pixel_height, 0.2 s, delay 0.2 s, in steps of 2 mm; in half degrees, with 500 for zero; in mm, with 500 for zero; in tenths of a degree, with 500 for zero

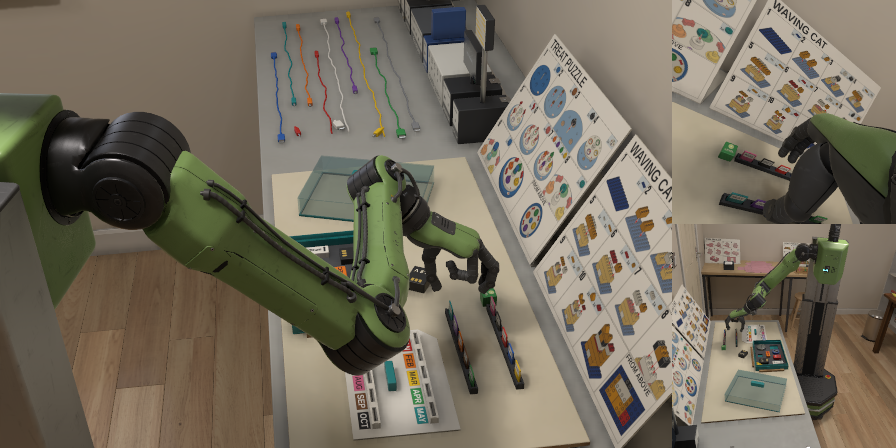R 151 863 1114, 11 99 -3, 98 -11 -16, 57, tips 15 11 124, 24 82 126, 7 83 125, -10 40 65. Base. Camera 1789, -3 55 83, 100 5 0

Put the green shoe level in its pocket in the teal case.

R478282445499484506486t500508500i500493500m500493500r500500500
